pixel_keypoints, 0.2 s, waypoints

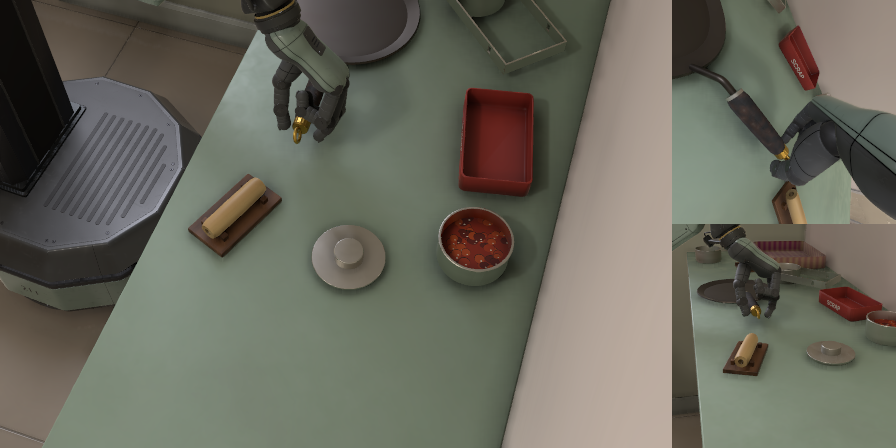R -49 -147 1355, -25 79 56, 95 31 -1, 20, tips 19 29 148, 20 84 150, 8 52 89, -13 48 79. Camera 1122, 0 -53 -85

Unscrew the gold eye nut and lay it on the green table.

R504254502457343497478360503t500500500i501499499m500500501r500501500
